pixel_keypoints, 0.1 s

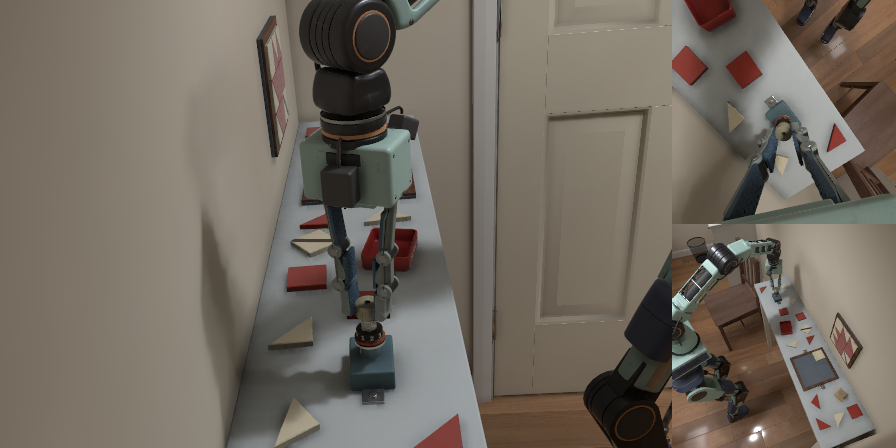R 32 78 777, 8 90 44, 91 12 -40, 25. Base. Camera 518, -8 -89 -44

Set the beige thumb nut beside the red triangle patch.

R522447500519601489538599512 B500500500
